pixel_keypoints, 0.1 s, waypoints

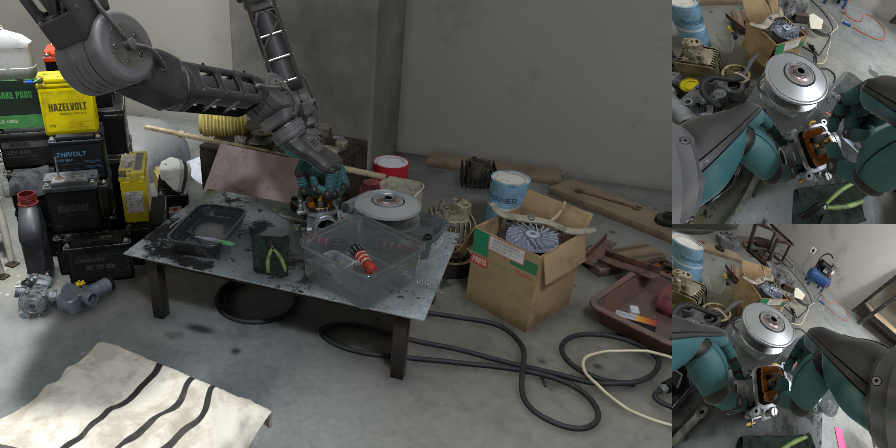R -27 -47 1255, -2 89 46, 95 16 -27, 5, tips 18 33 106, 18 61 108, 6 44 74, -10 40 66. L -41 -35 1322, -26 91 -32, -87 -37 -32, 18, tips 16 -23 124, 16 -68 125, 6 -44 69, -10 -41 61. Base. Camera 639, 2 -89 -46

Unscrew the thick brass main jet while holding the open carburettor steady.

R485375501480460501490463502t500500500i501491500m500500500r500500499 L495397501474470503483476499t499496499i501503499m500500500r500500500 B500500500
